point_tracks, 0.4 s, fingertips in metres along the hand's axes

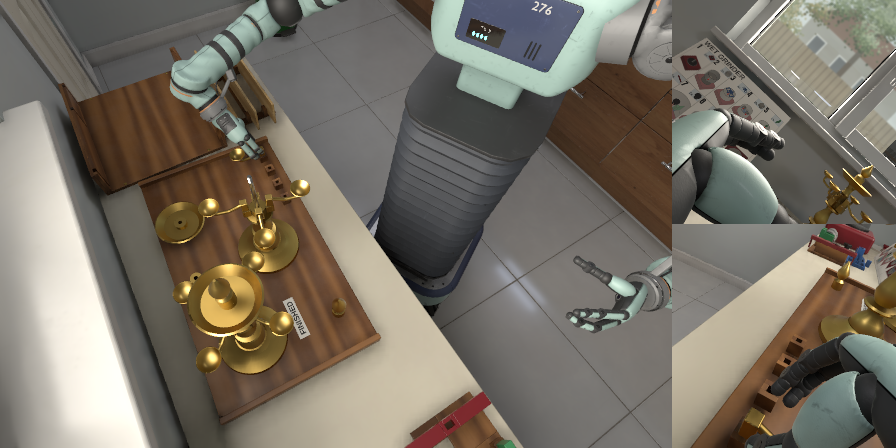R -200 -194 971, 36 27 89, 46 78 -42, 34, tips 13 16 104, 17 62 105, 3 63 105. L 382 99 619, -92 -38 9, 36 -76 54, 81, tips 13 10 103, 18 -89 104, 3 -89 105. Camera 829, 2 -49 -87
0: (224.5, 119.9, 0.864)
1: (250.0, 137.0, 0.982)
2: (258.2, 152.1, 0.960)
3 thumb: (0.013, 0.016, 0.104)
4 index: (0.017, 0.062, 0.105)
5 middle: (0.003, 0.063, 0.105)
10: (653.7, 316.9, 0.608)
11: (579.0, 260.3, 0.646)
12: (576.9, 314.5, 0.591)
13 thumb: (0.013, 0.010, 0.103)
14 index: (0.018, -0.089, 0.104)
15 middle: (0.003, -0.089, 0.105)

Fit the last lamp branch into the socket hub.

0: (228.4, 125.7, 0.880)
1: (254.0, 143.7, 0.996)
2: (260.1, 154.9, 0.979)
3 thumb: (0.013, 0.025, 0.105)
4 index: (0.017, 0.056, 0.105)
5 middle: (0.004, 0.056, 0.105)
10: (653.6, 316.8, 0.608)
11: (579.0, 260.2, 0.646)
12: (576.8, 314.5, 0.592)
